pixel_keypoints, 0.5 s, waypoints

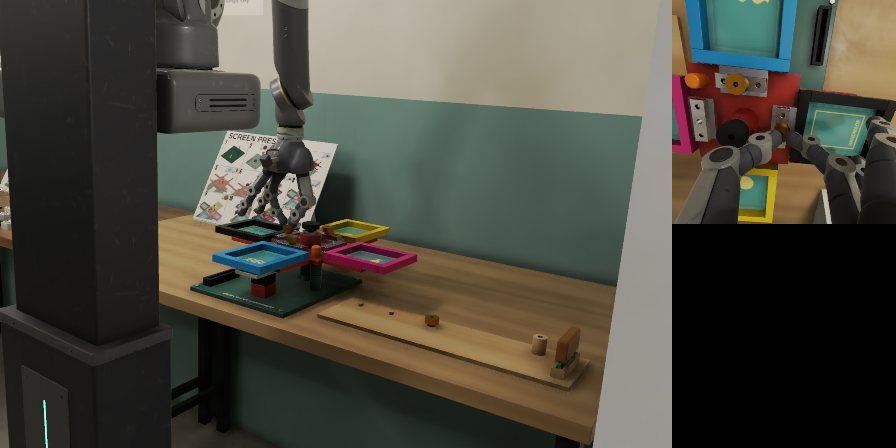R -110 -16 1510, -5 97 23, -84 -16 52, 4, tips 0 -15 175, 30 111 168, 0 12 177, -30 105 171. Base. Camera 1267, 5 -97 -22

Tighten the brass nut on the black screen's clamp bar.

R454411500451491499453488502t500509496i500492505m500484493r500491505 B500500500
